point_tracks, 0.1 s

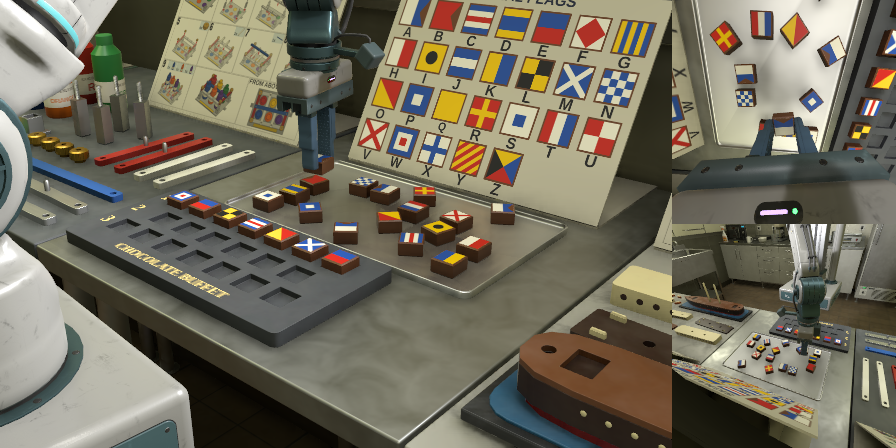R -24 -91 1069, 2 91 41, -53 36 -77, 29. Camera 423, -2 -91 -41
0: (314.1, 65.6, 1.020)
1: (327.1, 149.4, 1.088)
2: (307.2, 160.1, 1.050)

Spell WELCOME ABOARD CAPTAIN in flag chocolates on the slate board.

0: (264.2, 70.9, 0.998)
1: (274.0, 159.5, 1.054)
2: (264.3, 163.9, 1.039)
